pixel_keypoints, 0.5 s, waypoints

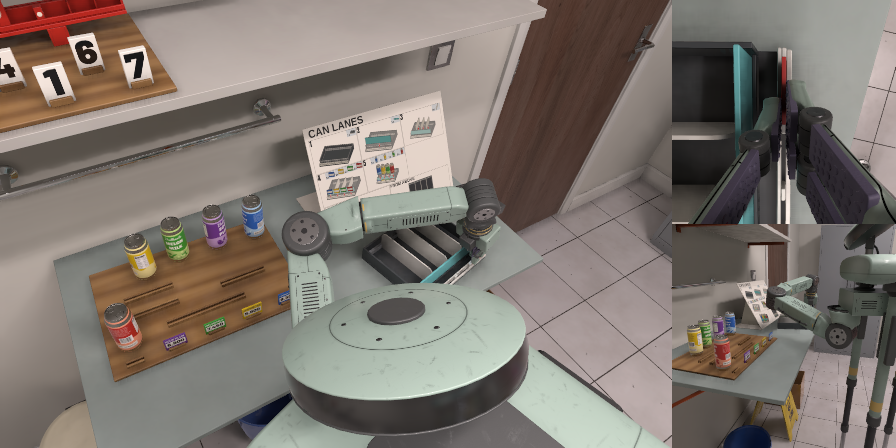R 347 72 1195, 21 49 85, 68 55 -49, 2. Base. Camera 948, 4 -69 -72

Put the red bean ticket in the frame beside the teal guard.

R639509503632538505643550501
